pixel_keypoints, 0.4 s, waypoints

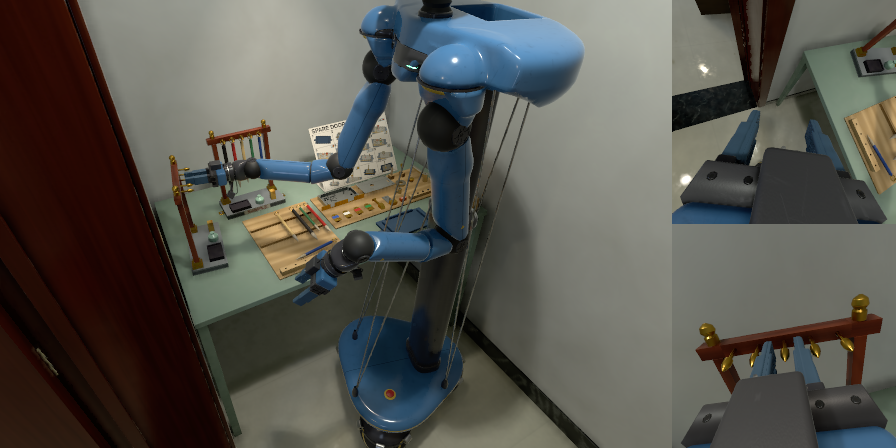R -511 -158 1397, -93 20 -29, -36 -57 74, 26. L -94 173 1065, -65 54 53, 0 -70 72, 62. Base. Camera 1851, -1 -79 -61

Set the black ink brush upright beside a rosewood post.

R398421507363434509362424509 L493563500465580497463613503 B500500500
